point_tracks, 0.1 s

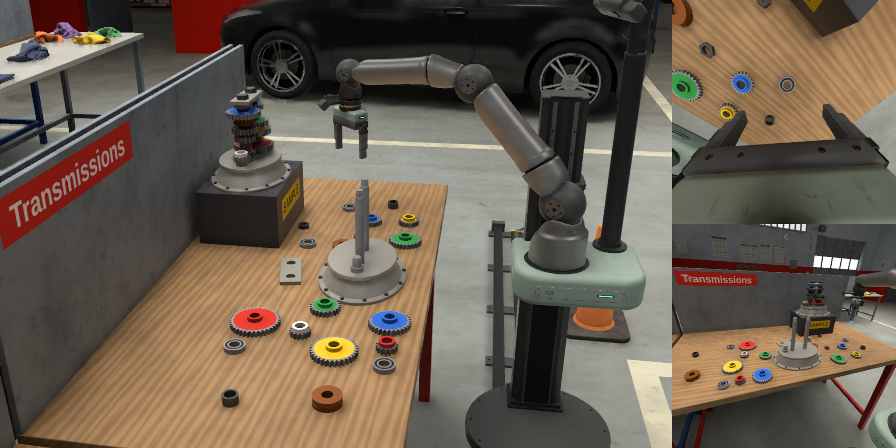R 43 -217 2225, 2 92 39, -56 -31 77, 110. Camera 863, -2 -92 -39
0: (349.1, 107.9, 2.178)
1: (362.9, 153.7, 2.175)
2: (337.1, 143.2, 2.275)

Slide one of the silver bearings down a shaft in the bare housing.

0: (349.2, 114.1, 2.185)
1: (362.9, 159.7, 2.182)
2: (337.2, 148.9, 2.282)
